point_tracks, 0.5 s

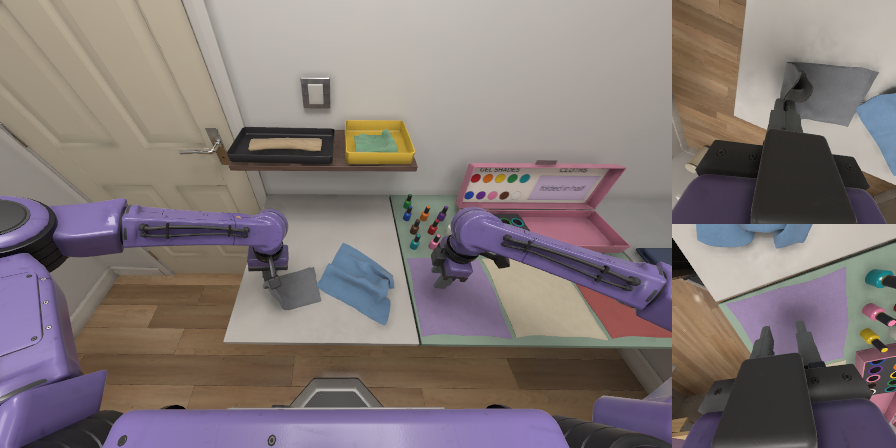R 280 144 607, 0 64 77, 13 -76 63, 34. L -189 149 635, -20 66 73, 97 1 25, 4. Base. Head 0 50. Camera 679, 0 -64 -77
0: (456.6, 252.1, 0.515)
1: (439.9, 285.5, 0.590)
2: (436.7, 267.2, 0.624)
10: (267.5, 251.6, 0.548)
11: (272.6, 275.3, 0.638)
12: (263.9, 275.7, 0.632)
base: (0.000, 0.000, 0.000)
head: (-0.002, 0.872)

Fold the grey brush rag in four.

0: (456.5, 251.9, 0.514)
1: (439.9, 285.4, 0.589)
2: (436.7, 267.0, 0.623)
10: (273.9, 252.1, 0.550)
11: (275.9, 275.9, 0.639)
12: (267.2, 276.2, 0.632)
